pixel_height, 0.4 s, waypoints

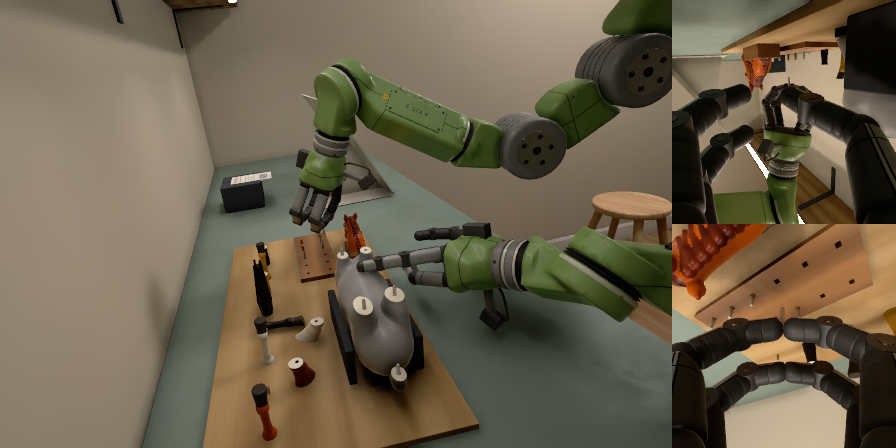R -78 280 680, -34 93 13, -37 0 -93, 0, tips 19 -8 130, 18 7 130, -18 6 129, -18 -5 129. L 78 280 527, -64 22 74, -77 -7 -64, 21, tips 18 4 145, 18 -33 147, -18 -33 146, -18 107 125. Base. Camera 359, -5 38 92, 99 12 0

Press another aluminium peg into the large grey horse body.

R323218116500522499500t500509494i500486491m500488493r500513492 L411260067505500493501t500500500i500500500m500500500r500500500 B500500500
